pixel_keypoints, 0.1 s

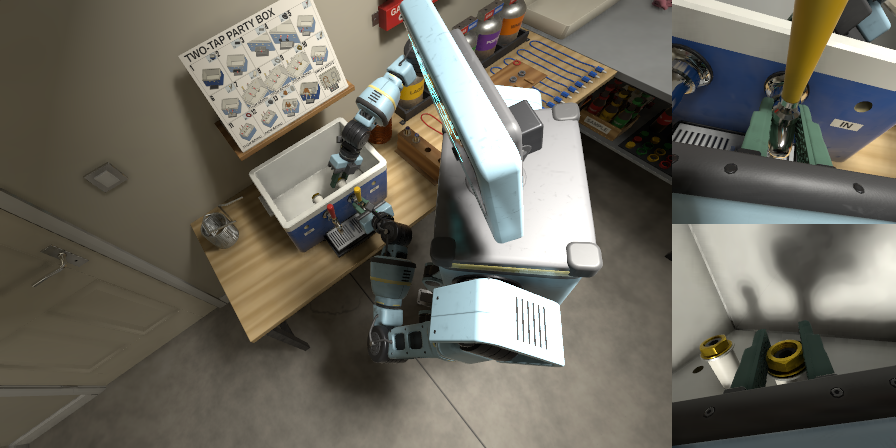R 6 -150 1144, -28 66 69, 80 -24 55, 30. L 81 -69 1069, -47 -48 75, 81 -56 15, 23. Base. Camera 1079, -16 -46 -87

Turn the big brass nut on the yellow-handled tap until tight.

R508399494498439509503436493 L542493500524466499520471502 B500500500
